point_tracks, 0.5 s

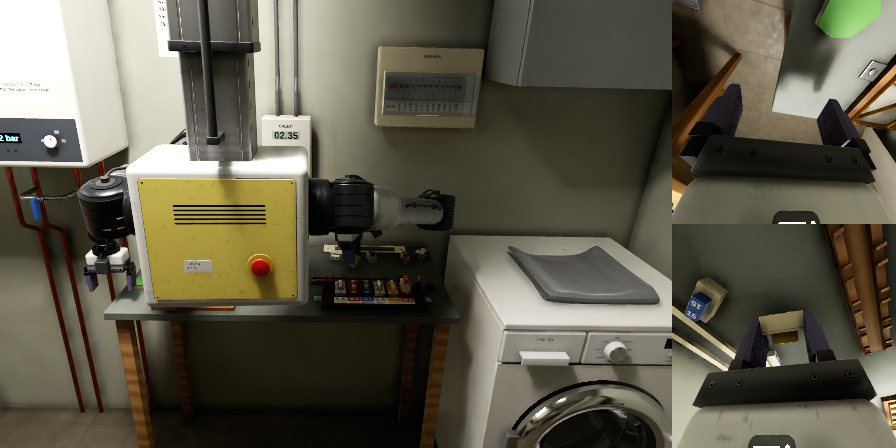R 54 107 1501, 10 94 32, -36 34 -87, 46. L -626 169 1274, -2 93 37, 100 0 6, 94. Base. Camera 698, 2 -93 -37
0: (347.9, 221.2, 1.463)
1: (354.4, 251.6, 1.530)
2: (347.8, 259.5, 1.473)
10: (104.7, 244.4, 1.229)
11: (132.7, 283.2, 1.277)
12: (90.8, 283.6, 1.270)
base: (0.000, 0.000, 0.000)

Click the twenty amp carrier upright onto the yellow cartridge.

0: (362.4, 224.8, 1.447)
1: (354.9, 252.6, 1.524)
2: (349.3, 259.4, 1.476)
10: (104.8, 244.4, 1.229)
11: (132.7, 283.2, 1.277)
12: (90.8, 283.6, 1.270)
